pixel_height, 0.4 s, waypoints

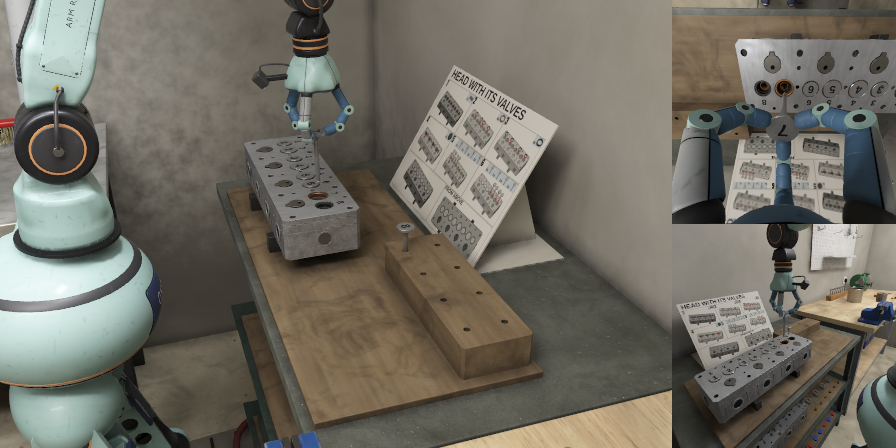R -53 443 1206, 0 100 0, 23 0 97, 28, tips 0 -23 131, 18 10 131, -19 11 131. Base. Camera 681, -2 45 89, 100 4 0

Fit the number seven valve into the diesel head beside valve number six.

R315169175500493501485t500517489i480487485m521487483 B500500500
